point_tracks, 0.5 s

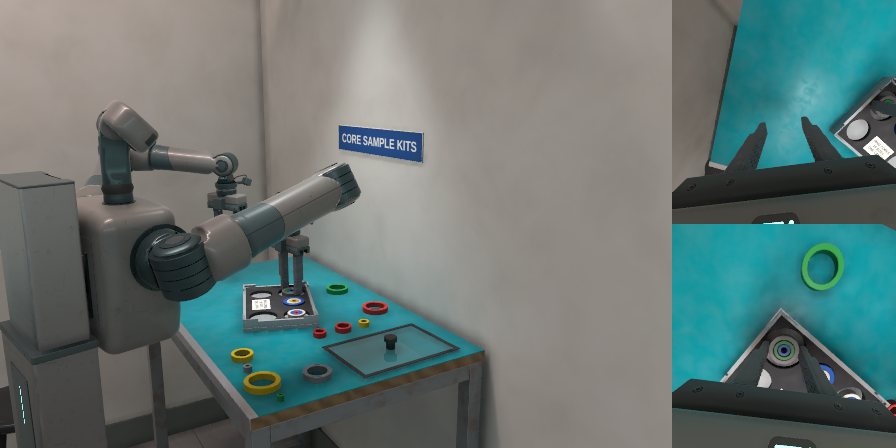R -133 191 1770, 1 98 22, 65 16 -74, 55. L -343 66 1908, 1 97 23, 84 11 -53, 64. Camera 612, -1 -98 -22
0: (289.1, 248.3, 1.743)
1: (283.0, 284.2, 1.797)
2: (298.0, 290.2, 1.742)
10: (226.4, 206.9, 1.881)
11: (238.1, 245.3, 1.886)
12: (218.7, 241.8, 1.931)

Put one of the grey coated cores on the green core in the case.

0: (289.3, 248.4, 1.743)
1: (281.6, 283.7, 1.803)
2: (299.6, 290.9, 1.736)
10: (226.4, 206.9, 1.881)
11: (238.2, 245.2, 1.885)
12: (218.7, 241.8, 1.930)
